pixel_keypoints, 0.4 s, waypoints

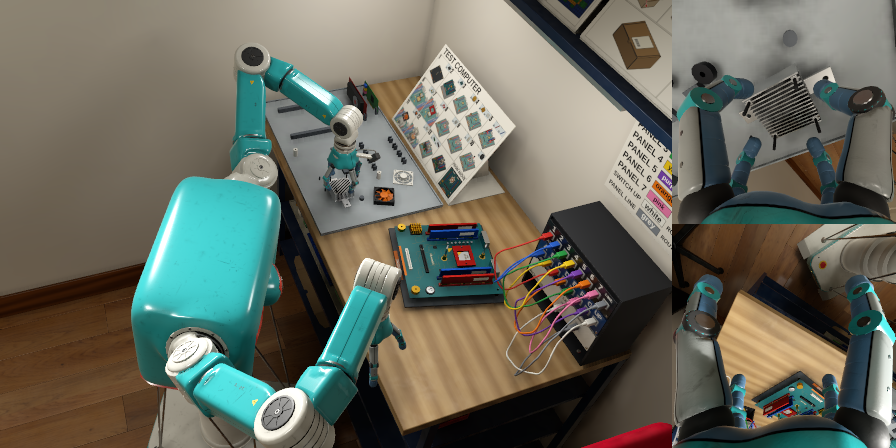R 60 245 1255, -5 68 73, -14 -73 67, 126, tips 0 -73 123, 72 0 123, 0 72 123, -72 0 123. L 16 -124 1831, -5 67 74, 59 62 -52, 73, tips 0 43 123, 44 0 123, 0 -44 123, -43 0 123. Base. Camera 1326, 5 -68 -73

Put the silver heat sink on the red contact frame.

R535631500r500500500 L507397510514459508494427510t500500500i500500500m500500500r500500500 B500500500
